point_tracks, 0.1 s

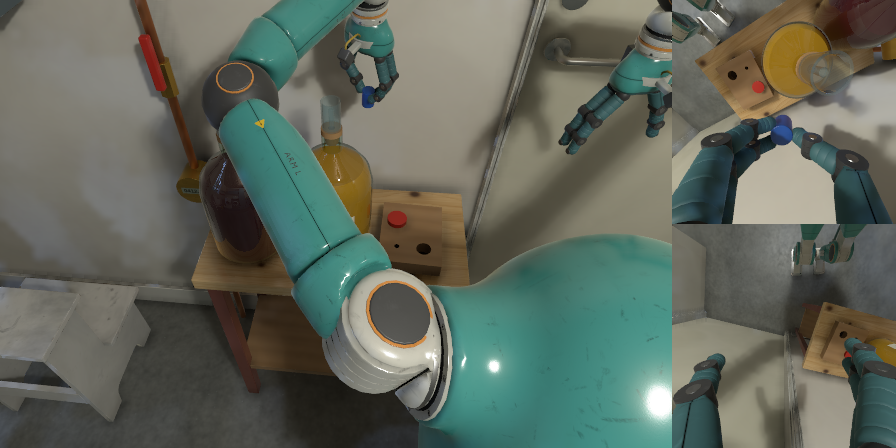R 448 -144 764, 2 66 75, -98 16 -11, 126, tips 0 -75 146, 12 74 147, -12 74 147. L 59 -250 873, 4 55 83, -80 -48 36, 14, tips 0 16 145, 12 -17 147, -12 -15 147. Base. Camera 867, -2 -66 -75
0: (646.4, 66.9, 0.674)
1: (651.9, 128.2, 0.772)
2: (569.5, 140.5, 0.755)
3: (0.000, -0.075, 0.146)
4: (0.012, 0.074, 0.147)
5: (-0.012, 0.074, 0.147)
10: (367.9, 30.2, 0.773)
11: (359.2, 84.6, 0.879)
12: (374.6, 91.5, 0.867)
13: (0.000, 0.016, 0.145)
14: (0.012, -0.017, 0.147)
15: (-0.012, -0.015, 0.147)
base: (0.000, 0.000, 0.000)

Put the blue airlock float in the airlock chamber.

10: (350.6, 9.1, 0.739)
11: (347.0, 70.3, 0.841)
12: (355.7, 74.7, 0.833)
13: (0.000, 0.008, 0.142)
14: (0.012, -0.010, 0.145)
15: (-0.012, -0.008, 0.144)
